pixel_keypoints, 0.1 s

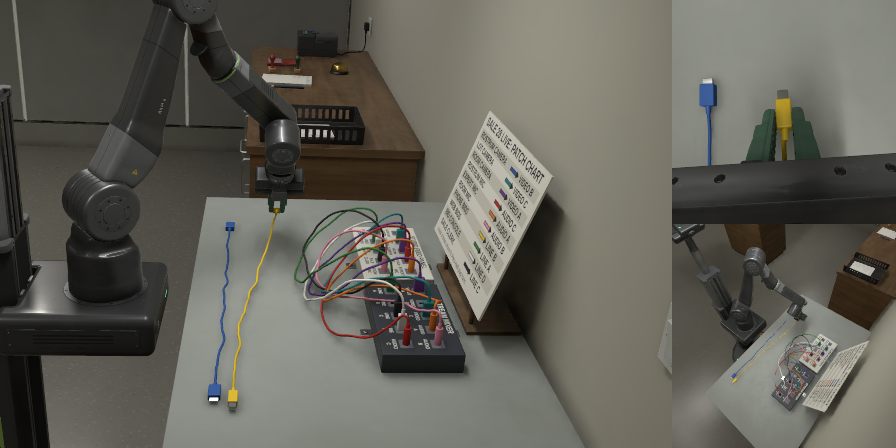R -140 -41 1906, -11 59 80, 99 3 12, 15. Base. Camera 1664, 6 -92 -39

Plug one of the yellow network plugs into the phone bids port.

R466402506459463495468464494 B500500500
